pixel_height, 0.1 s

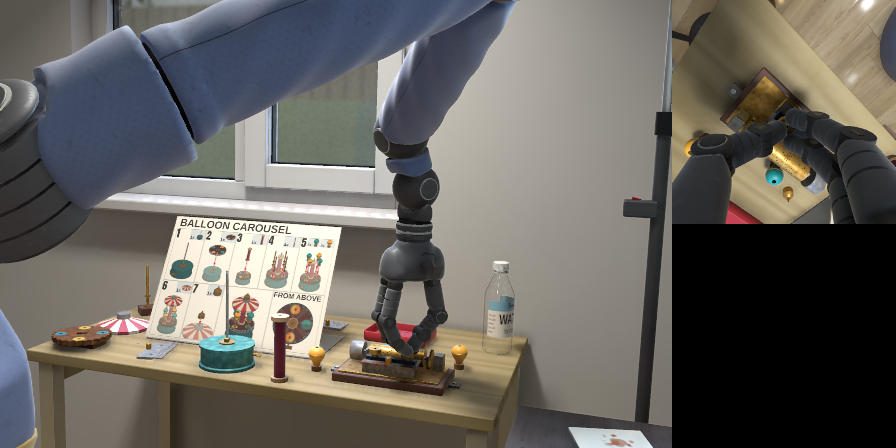R 131 372 1253, -1 100 1, -94 0 -34, 0, tips 0 -8 173, 15 11 177, -15 10 177. Camera 446, 0 14 99, 100 -2 0

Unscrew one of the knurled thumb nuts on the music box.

R408344070500453500500t500505498i500493497m500493497
